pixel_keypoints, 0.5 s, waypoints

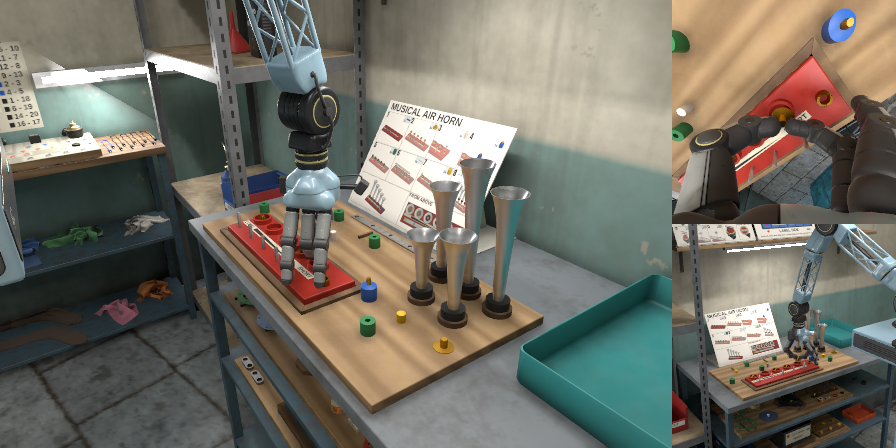R -36 54 956, 4 91 41, -23 41 -88, 4, tips 0 -16 158, 30 96 176, 0 11 160, -30 98 176. Base. Camera 523, -4 -91 -42

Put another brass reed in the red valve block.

R476456503481538501479545506t500505497i500499501m500492496r500497500 B500500500
